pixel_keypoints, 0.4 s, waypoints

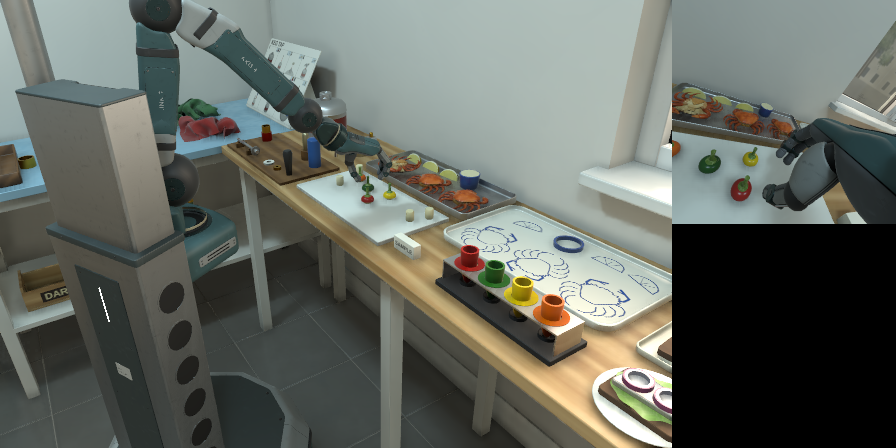R 81 -120 1303, 18 70 69, 98 -17 -8, 40, tips 15 19 124, 24 74 126, 6 74 125. Base. Camera 605, -4 -88 -46

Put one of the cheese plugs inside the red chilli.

R512353583502422558525412577t500500500i500500500m500500500 B500500500
